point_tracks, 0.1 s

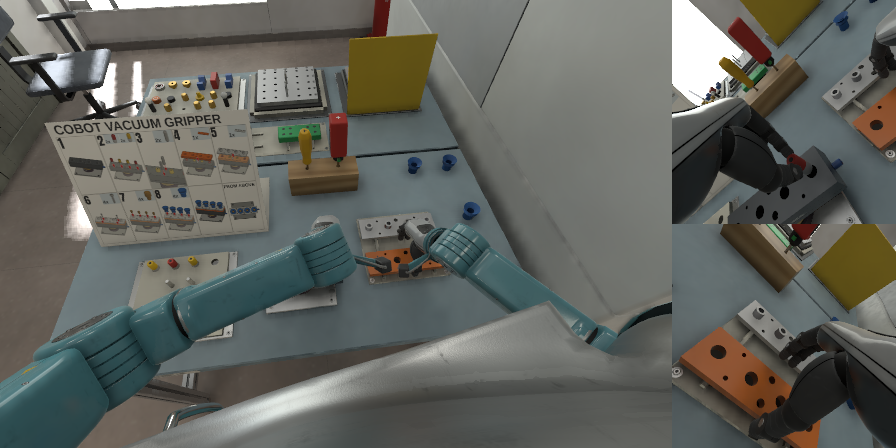R 172 68 705, 0 56 83, -12 -82 56, 80, tips 15 -1 125, 24 94 125, 6 94 125. L -12 62 621, 0 56 83, 13 82 -55, 3, tips 15 -34 124, 16 -60 126, 6 -44 66. Base. Head -17 56. Camera 673, 0 -56 -83
0: (420.8, 223.3, 0.606)
1: (414.5, 271.6, 0.678)
2: (403.4, 234.1, 0.733)
3: (0.015, -0.001, 0.125)
4: (0.024, 0.094, 0.125)
5: (0.006, 0.094, 0.125)
10: (328.1, 219.8, 0.521)
11: (329.9, 258.1, 0.614)
12: (328.6, 248.0, 0.627)
13: (0.015, -0.034, 0.124)
14: (0.016, -0.060, 0.126)
15: (0.006, -0.044, 0.066)
base: (0.000, 0.000, 0.000)
head: (-0.301, 0.977)

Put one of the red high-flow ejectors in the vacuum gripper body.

0: (420.8, 223.2, 0.606)
1: (414.5, 271.6, 0.678)
2: (403.4, 233.9, 0.733)
10: (328.1, 221.2, 0.525)
11: (329.8, 258.2, 0.619)
12: (328.7, 249.7, 0.630)
13: (0.016, -0.039, 0.124)
14: (0.017, -0.055, 0.124)
15: (0.006, -0.044, 0.067)
head: (-0.298, 0.975)
